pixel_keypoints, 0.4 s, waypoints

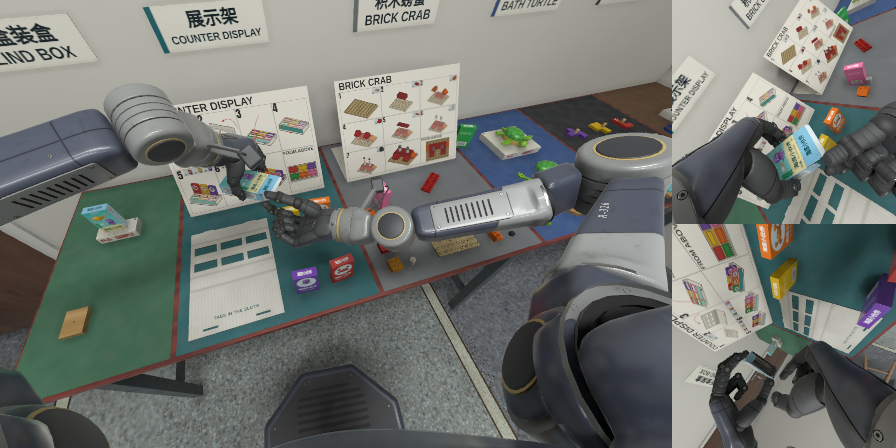R -125 -43 484, -88 -44 -16, -37 44 82, 10, tips 15 29 125, 15 64 125, 6 44 75, -10 40 66, -22 39 60. L -178 -85 524, -6 54 84, -28 79 -54, 51, tips 15 -13 124, 23 -80 125, 6 -80 126, -10 -43 56, -22 -42 51. Base. Camera 613, 0 -59 -81

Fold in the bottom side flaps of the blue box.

R486499512t500500500i500500500m500500500r500500500l500500500 L398364500407452508419422492t501485498i499508499m500508498r500501500l500500500 B500500500
